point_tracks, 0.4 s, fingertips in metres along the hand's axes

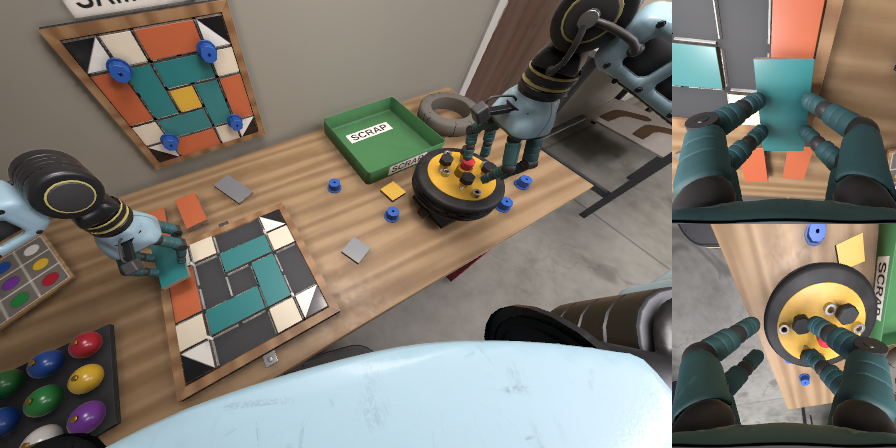R 278 -112 442, 0 54 84, -25 -82 52, 42, tips 19 -29 131, 19 29 131, -19 29 131, -19 -29 131. L -345 69 484, -1 54 84, -84 46 -30, 32, tips 18 24 130, 19 -24 131, -19 -24 131, -19 24 131. Base. Head -14 57. Camera 532, 0 -54 -84
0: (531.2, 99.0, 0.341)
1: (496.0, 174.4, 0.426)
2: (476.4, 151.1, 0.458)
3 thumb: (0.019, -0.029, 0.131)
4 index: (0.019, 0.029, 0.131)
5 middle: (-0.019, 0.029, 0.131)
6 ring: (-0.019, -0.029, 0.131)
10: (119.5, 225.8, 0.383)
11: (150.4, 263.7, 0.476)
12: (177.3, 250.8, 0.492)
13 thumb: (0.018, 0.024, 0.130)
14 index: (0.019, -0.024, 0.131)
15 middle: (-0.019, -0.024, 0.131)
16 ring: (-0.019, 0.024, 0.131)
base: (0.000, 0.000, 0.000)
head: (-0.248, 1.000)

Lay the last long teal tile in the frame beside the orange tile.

0: (531.3, 99.1, 0.341)
1: (496.1, 174.4, 0.426)
2: (476.6, 151.2, 0.458)
3 thumb: (0.019, -0.030, 0.131)
6 ring: (-0.019, -0.030, 0.131)
10: (165.8, 244.3, 0.388)
11: (191.2, 276.1, 0.484)
12: (209.8, 267.8, 0.493)
13 thumb: (0.018, 0.007, 0.124)
14 index: (0.019, 0.002, 0.121)
15 middle: (-0.019, 0.003, 0.120)
16 ring: (-0.019, -0.003, 0.120)
head: (-0.246, 0.999)
